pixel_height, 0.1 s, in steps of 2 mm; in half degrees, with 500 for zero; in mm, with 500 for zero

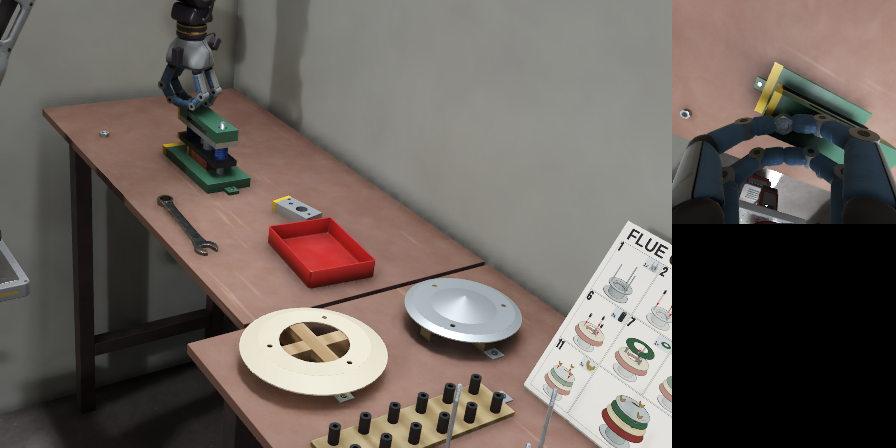R -235 672 1788, -1 100 0, 88 1 -48, 12, tips 18 -14 130, 18 14 130, -18 5 127, -18 -6 127. Camera 1650, 5 45 89, 99 -10 0

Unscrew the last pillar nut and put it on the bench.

R191108489500442500488t500507497i500488494m500497498r500504498
